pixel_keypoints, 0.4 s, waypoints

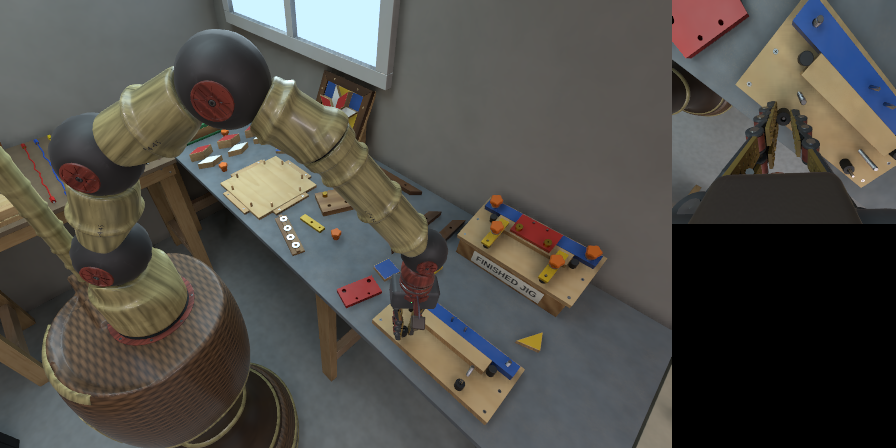R 160 241 826, 2 70 71, 100 2 -4, 17. Base. Camera 820, -1 -70 -71

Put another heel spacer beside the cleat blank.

R573618516556657515576658515 B500500500
